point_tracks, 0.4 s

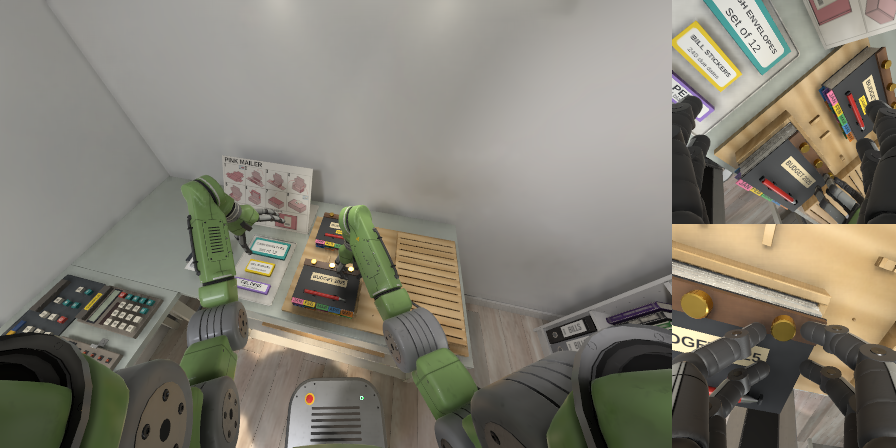R 56 170 789, 1 72 70, 100 -7 6, 27, tips 18 -22 147, 18 21 147, -18 21 146, -18 -21 147. L -247 30 757, 27 40 88, 71 -70 9, 126, tips 18 74 147, 18 -74 147, -18 -74 147, -18 74 147. Base. Camera 840, 0 -63 -77
0: (352.4, 249.6, 0.705)
1: (344.2, 271.7, 0.788)
2: (357.4, 270.7, 0.790)
3: (0.018, -0.022, 0.147)
4: (0.018, 0.021, 0.147)
5: (-0.018, 0.021, 0.146)
6: (-0.018, -0.021, 0.147)
10: (238.8, 216.9, 0.652)
11: (277.8, 216.8, 0.764)
12: (245.8, 247.2, 0.750)
13: (0.018, 0.074, 0.147)
14: (0.018, -0.074, 0.147)
15: (-0.018, -0.074, 0.147)
16: (-0.018, 0.074, 0.147)
base: (0.000, 0.000, 0.000)

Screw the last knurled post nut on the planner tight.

0: (353.3, 250.0, 0.708)
1: (350.6, 273.8, 0.786)
2: (357.3, 267.2, 0.802)
3: (0.018, -0.015, 0.147)
4: (0.018, 0.015, 0.147)
5: (-0.018, 0.017, 0.146)
6: (-0.018, -0.015, 0.147)
10: (238.9, 216.9, 0.652)
11: (277.8, 216.9, 0.764)
12: (245.8, 247.2, 0.750)
